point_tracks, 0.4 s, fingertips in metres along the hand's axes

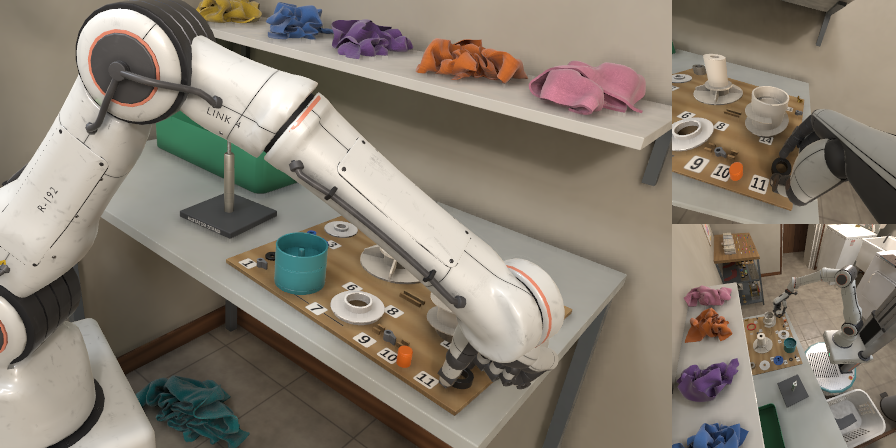R 178 209 830, -31 68 67, 75 -26 61, 15, tips 21 43 176, 24 97 178, 8 61 96, -14 57 87, -30 57 78. Base. Camera 572, 8 -89 -44
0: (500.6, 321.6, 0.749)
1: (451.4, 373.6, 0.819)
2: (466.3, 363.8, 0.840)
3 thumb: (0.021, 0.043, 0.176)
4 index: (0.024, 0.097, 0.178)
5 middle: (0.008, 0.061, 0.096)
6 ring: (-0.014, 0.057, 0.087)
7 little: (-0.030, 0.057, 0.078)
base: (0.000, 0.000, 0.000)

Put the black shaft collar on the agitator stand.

0: (501.1, 320.4, 0.748)
1: (454.9, 370.6, 0.822)
2: (463.6, 364.9, 0.834)
3 thumb: (0.022, 0.050, 0.174)
4 index: (0.024, 0.090, 0.176)
5 middle: (0.009, 0.061, 0.091)
6 ring: (-0.015, 0.058, 0.082)
7 little: (-0.030, 0.058, 0.074)
